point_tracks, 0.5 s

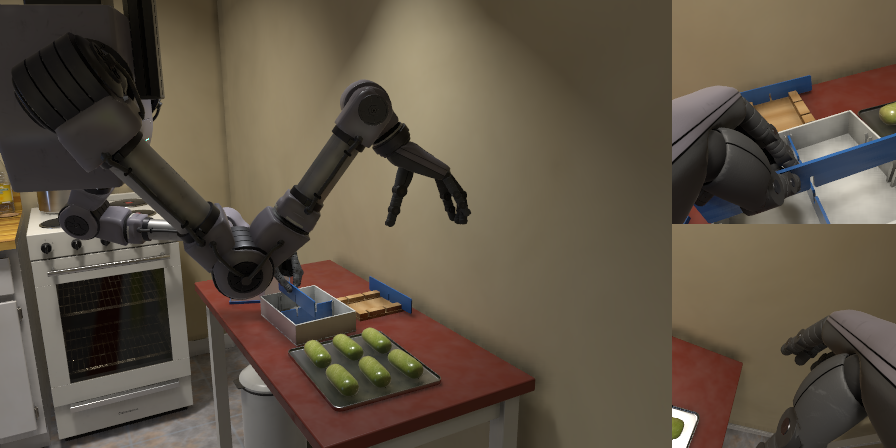R 151 -11 963, 3 98 22, 98 -7 18, 96, tips 15 -12 123, 26 105 124, 5 106 125, -16 106 122, -40 102 103. L -107 153 1360, 34 93 -14, -86 25 -44, 0, tips 15 -39 123, 21 -51 125, 5 -51 124, -12 -42 56, -28 -39 51. Base. Camera 553, -2 -97 -23
0: (422.9, 146.9, 0.937)
1: (390.3, 218.9, 0.953)
2: (454.3, 214.3, 0.973)
3: (0.015, -0.012, 0.123)
4: (0.026, 0.105, 0.124)
5: (0.005, 0.106, 0.125)
6: (-0.016, 0.106, 0.122)
7: (-0.040, 0.102, 0.103)
10: (275.3, 239.8, 1.376)
11: (287.4, 287.0, 1.355)
12: (294.8, 284.6, 1.364)
13: (0.015, -0.039, 0.123)
14: (0.021, -0.051, 0.125)
15: (0.005, -0.051, 0.124)
16: (-0.012, -0.042, 0.056)
17: (-0.028, -0.039, 0.051)
base: (0.000, 0.000, 0.000)

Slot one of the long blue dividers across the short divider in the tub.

0: (422.9, 146.8, 0.937)
1: (390.3, 218.9, 0.953)
2: (454.3, 214.3, 0.973)
10: (276.2, 255.8, 1.387)
11: (288.2, 302.8, 1.364)
12: (295.5, 300.3, 1.373)
13: (0.018, -0.063, 0.113)
14: (0.020, -0.037, 0.118)
15: (0.005, -0.041, 0.119)
17: (-0.027, -0.039, 0.051)
